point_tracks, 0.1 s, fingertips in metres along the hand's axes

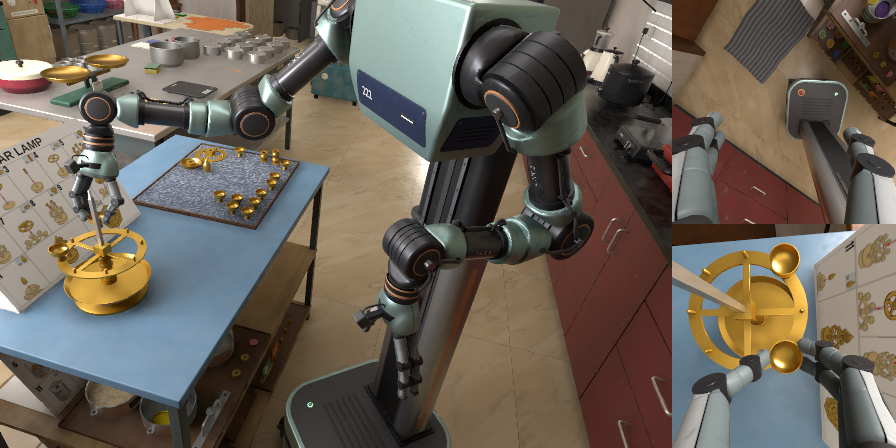R -531 -20 995, -16 95 27, -96 -21 17, 27, tips 0 -22 145, 12 22 147, -12 23 147. L 88 231 787, -11 83 55, -43 -53 73, 126, tips 0 75 145, 12 -74 147, -12 -74 147. Base. Camera 1526, 10 -83 -55
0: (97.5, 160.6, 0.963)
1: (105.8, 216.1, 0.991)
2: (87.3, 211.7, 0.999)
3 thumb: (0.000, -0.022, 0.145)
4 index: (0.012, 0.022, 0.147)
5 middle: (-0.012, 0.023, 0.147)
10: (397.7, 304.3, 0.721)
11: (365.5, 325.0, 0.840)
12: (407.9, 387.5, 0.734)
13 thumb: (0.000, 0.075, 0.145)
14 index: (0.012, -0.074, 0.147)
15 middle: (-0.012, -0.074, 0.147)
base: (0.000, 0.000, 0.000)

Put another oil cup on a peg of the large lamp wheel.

0: (97.9, 164.1, 0.966)
1: (103.2, 218.6, 0.996)
2: (90.6, 215.5, 1.002)
3 thumb: (0.000, -0.014, 0.143)
4 index: (0.012, 0.014, 0.145)
5 middle: (-0.012, 0.017, 0.145)
10: (397.7, 304.2, 0.721)
11: (365.4, 325.1, 0.840)
12: (407.9, 387.5, 0.734)
